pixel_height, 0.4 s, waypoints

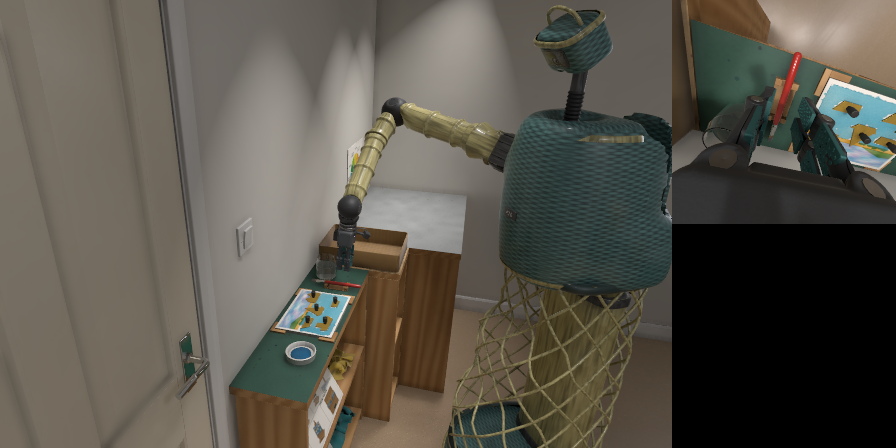R 40 835 1613, -6 100 2, -27 0 -96, 32. Camera 944, 0 38 92, 100 -1 0

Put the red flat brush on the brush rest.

R358255149500500499500
